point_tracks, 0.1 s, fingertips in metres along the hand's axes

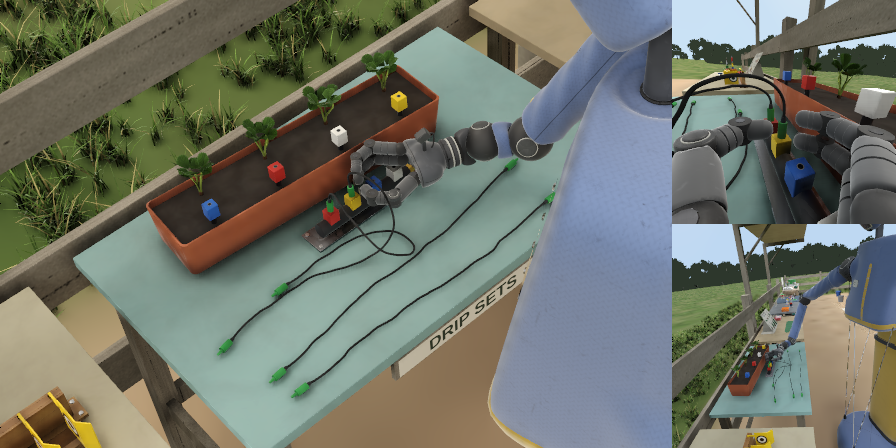R 41 -78 2164, -94 32 -10, -30 -69 66, 25, tips 0 -24 158, 15 23 160, -15 23 160. Base. Camera 1622, -10 -67 -73
0: (414.1, 163.2, 2.176)
1: (359.7, 190.3, 2.149)
2: (352.5, 175.0, 2.179)
3 thumb: (0.000, -0.024, 0.158)
4 index: (0.015, 0.023, 0.160)
5 middle: (-0.015, 0.023, 0.160)
base: (0.000, 0.000, 0.000)

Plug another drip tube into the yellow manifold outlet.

0: (432.8, 149.7, 2.166)
1: (379.4, 181.2, 2.149)
2: (372.0, 166.1, 2.179)
3 thumb: (0.000, -0.025, 0.159)
4 index: (0.015, 0.023, 0.161)
5 middle: (-0.015, 0.022, 0.160)
